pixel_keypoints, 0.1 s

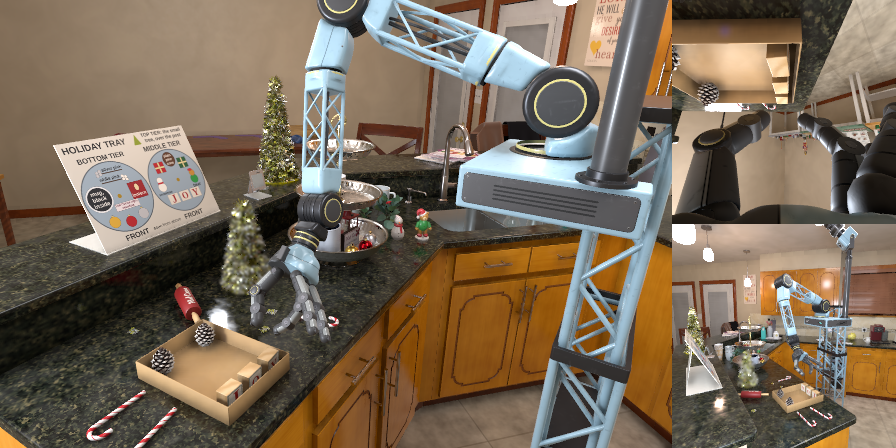R -142 207 975, -38 87 -31, 83 18 -52, 37, tips 0 -31 176, 30 125 157, 0 29 178, -30 125 157. Base. Camera 681, 1 -94 -35

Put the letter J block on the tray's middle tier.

R439598470405671469423682471t500500500m500500500r500500500 B500500500
